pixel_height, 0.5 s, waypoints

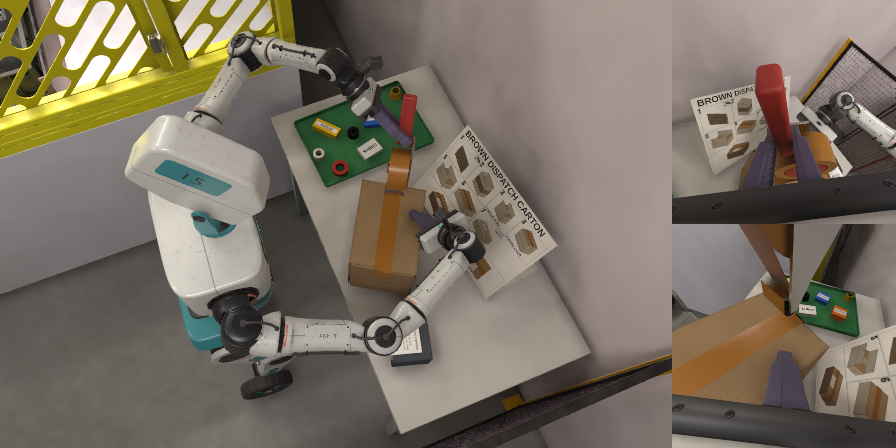R 201 1454 631, -40 68 62, 84 -1 55, 0. L 161 1233 743, 70 55 -45, -15 -51 -85, 22. Base. Camera 1664, -1 92 38, 100 1 0

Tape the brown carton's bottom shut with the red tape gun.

R413217195497500500500 L399178438522502496490 B500500500
